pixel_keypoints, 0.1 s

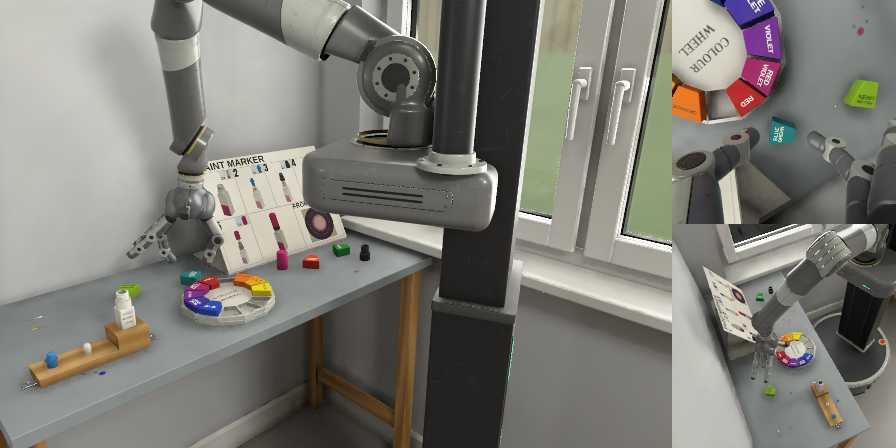R -349 76 1235, -12 94 32, -99 -8 -12, 58, tips 0 -42 176, 30 122 160, 0 39 178, -30 124 158. Camera 541, 1 -95 -31

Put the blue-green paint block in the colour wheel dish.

R354476518369548514336544519t500500500i500504496m500500500r500501499
